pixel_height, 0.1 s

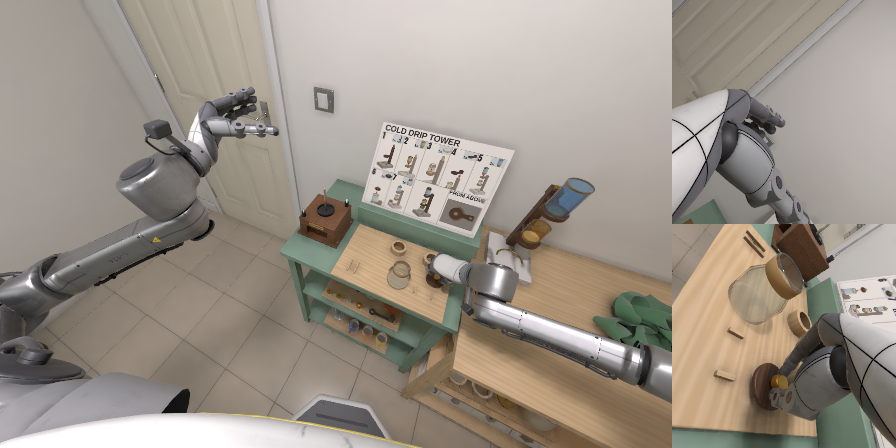R 333 707 394, 21 95 24, -68 -4 73, 5, tips 16 37 134, 17 69 135, 7 47 74, -11 44 66. L -150 206 480, 86 -1 50, 50 14 -86, 104, tips 9 10 133, 25 -112 135, 7 -113 135, -11 -113 131. Base. Camera 749, 0 75 66, 100 0 0

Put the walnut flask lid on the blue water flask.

R437276046500500500495t500509497i501491497m500500497r500501498 B500500500
